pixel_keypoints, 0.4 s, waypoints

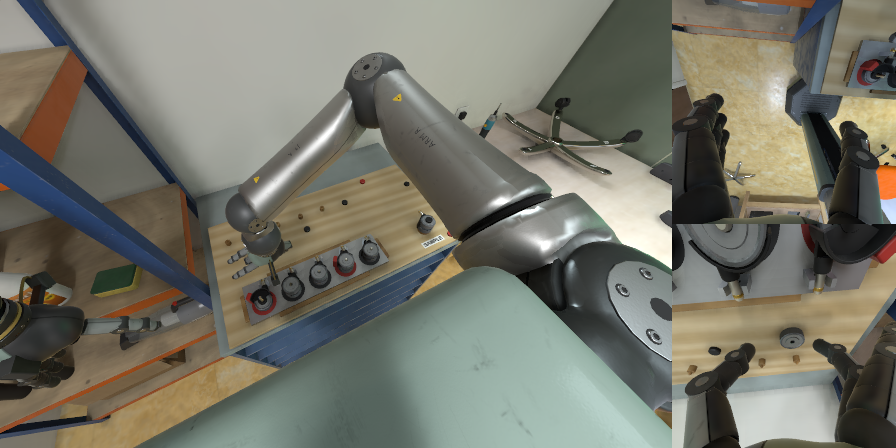R -200 94 672, -21 30 93, -89 34 -31, 66, tips 0 -43 145, 23 103 129, 0 41 147, -23 102 130. L -409 214 394, 0 58 81, 90 -35 25, 126, tips 0 76 145, 23 -74 147, 0 -74 147, -23 -74 147. Base. Camera 1550, 0 -58 -81

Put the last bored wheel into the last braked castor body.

R418514593437521577408538577t500501500i500499500m500499500r500500500 L191661499314650499218712499 B500500500
